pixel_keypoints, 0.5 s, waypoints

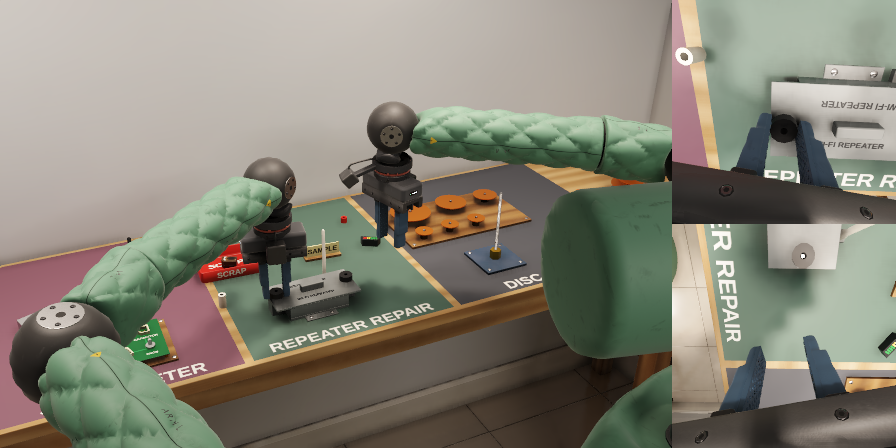R 100 21 1370, 2 88 47, -61 -37 71, 38. L -107 117 1345, 2 88 47, 97 -12 19, 25. Camera 1560, -2 -88 -47

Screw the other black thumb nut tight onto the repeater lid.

R555426500 L434498494454584495422591493
